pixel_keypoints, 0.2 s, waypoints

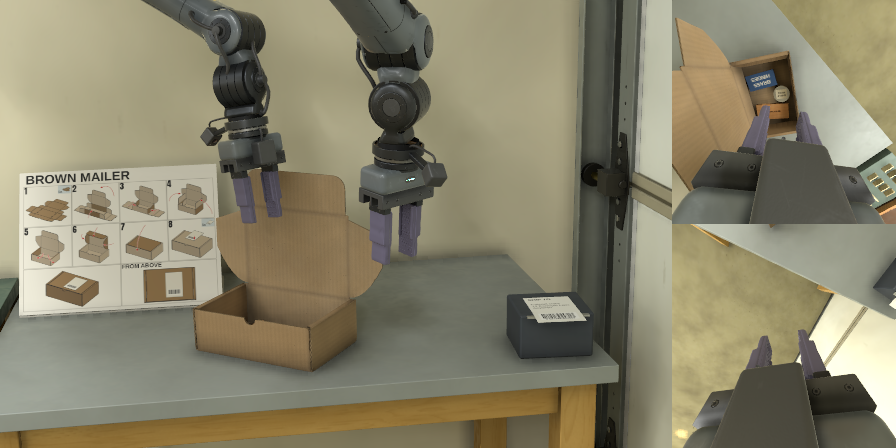R 81 36 1432, -1 94 33, 77 -20 61, 40. L -120 -18 1664, 15 98 13, -77 20 -61, 40. Base. Camera 1471, -3 -97 -26

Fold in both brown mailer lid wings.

R560412500541544500573530500 L413371500 B500497566
